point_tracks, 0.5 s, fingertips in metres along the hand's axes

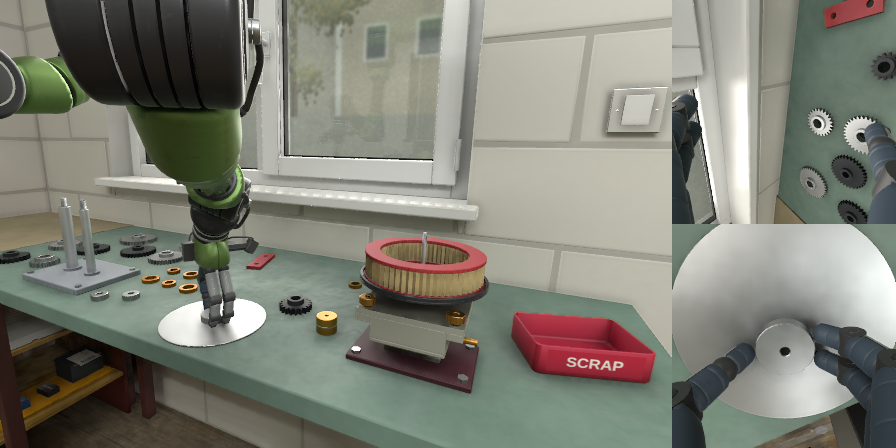R -222 157 663, -2 98 21, 58 18 -80, 46, tips 0 -32 145, 12 31 146, -12 31 146. L -348 -169 900, 27 58 77, -33 80 -49, 126, tips 0 75 145, 12 -74 147, -12 -74 147. Base. Camera 315, 2 -98 -21
0: (209.3, 245.6, 0.638)
1: (207.3, 302.8, 0.689)
2: (218.6, 316.2, 0.637)
3 thumb: (0.000, -0.032, 0.145)
4 index: (0.012, 0.031, 0.146)
5 middle: (-0.012, 0.031, 0.146)
10: (163.4, 115.3, 0.808)
11: (177.9, 176.5, 0.864)
12: (208.7, 134.4, 0.936)
13 thumb: (0.000, 0.075, 0.145)
14 index: (0.012, -0.074, 0.147)
15 middle: (-0.012, -0.074, 0.147)
base: (0.000, 0.000, 0.000)

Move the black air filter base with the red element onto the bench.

0: (210.4, 195.9, 0.618)
1: (206.5, 256.9, 0.678)
2: (222.1, 270.7, 0.608)
3 thumb: (0.000, -0.043, 0.145)
4 index: (0.012, 0.043, 0.146)
5 middle: (-0.012, 0.043, 0.146)
10: (163.4, 115.2, 0.808)
11: (177.9, 176.4, 0.864)
12: (208.7, 134.2, 0.936)
